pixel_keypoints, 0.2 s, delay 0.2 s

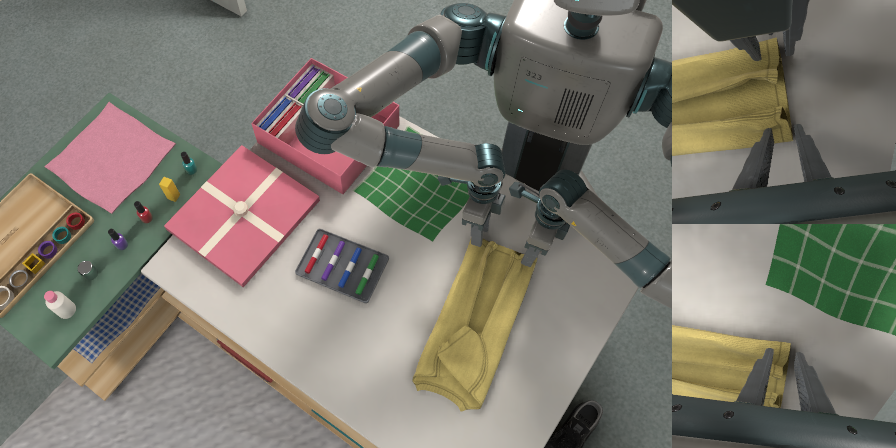R 334 23 1635, 13 55 83, 44 -78 45, 32. L 442 67 1602, -1 50 87, 44 -78 45, 32. Base. Camera 1527, -8 -45 -89

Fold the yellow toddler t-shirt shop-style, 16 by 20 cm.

R644475512638533511645506511 L704509513694533512687560512 B500500500
